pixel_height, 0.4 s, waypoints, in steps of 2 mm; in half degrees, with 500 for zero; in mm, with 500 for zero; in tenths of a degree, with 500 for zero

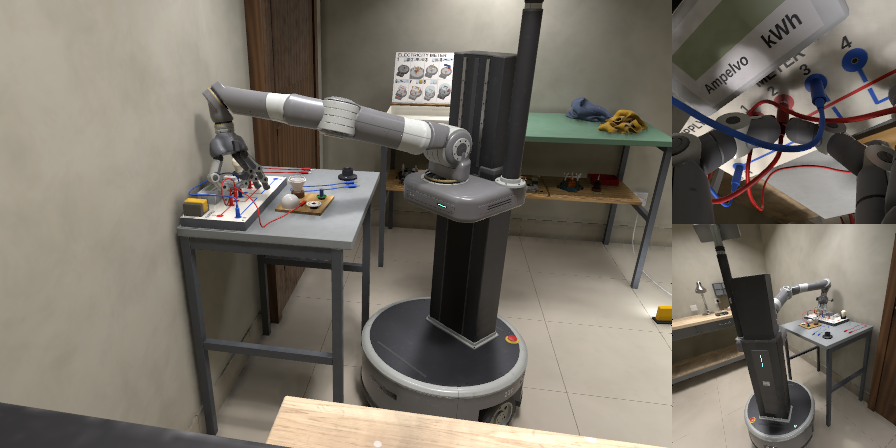R -319 529 1517, 11 98 -17, 78 2 62, 3, tips 0 -15 159, 30 97 176, 0 11 161, -30 95 176. Base. Camera 1396, 0 39 92, 100 1 0

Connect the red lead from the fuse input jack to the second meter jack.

R234193426501499499497t500521486i500500500m500469477r500501500 B500500500
